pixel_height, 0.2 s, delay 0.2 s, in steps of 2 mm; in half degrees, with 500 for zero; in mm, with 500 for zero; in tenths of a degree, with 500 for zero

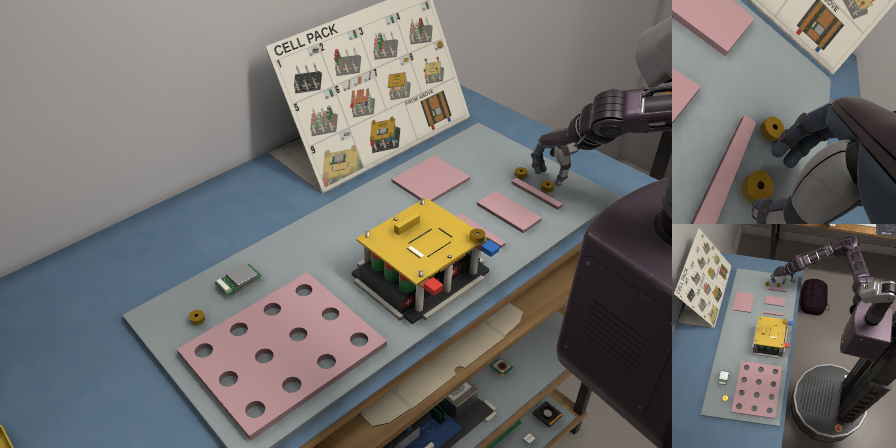R 370 799 1069, 1 100 0, -49 1 87, 35, tips 12 16 104, 20 63 105, 5 63 105, -8 34 55, -18 33 50. Base. Camera 1708, -3 65 76, 100 4 0

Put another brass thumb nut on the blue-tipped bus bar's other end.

R548177450501500501501t500499500i500500500m500500500l501500499 B500500500
